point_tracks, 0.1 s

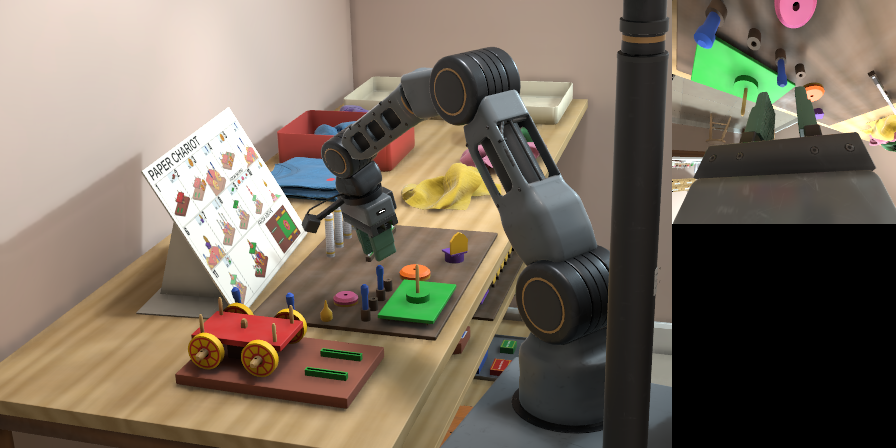R 73 39 1919, 27 85 46, -51 -28 81, 28. Base. Camera 815, -5 -94 -35
0: (359.4, 185.7, 1.863)
1: (385.1, 250.3, 1.899)
2: (370.0, 241.8, 1.938)
base: (0.000, 0.000, 0.000)

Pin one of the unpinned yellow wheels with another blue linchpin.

0: (360.3, 196.4, 1.871)
1: (386.3, 260.5, 1.906)
2: (371.2, 252.1, 1.945)
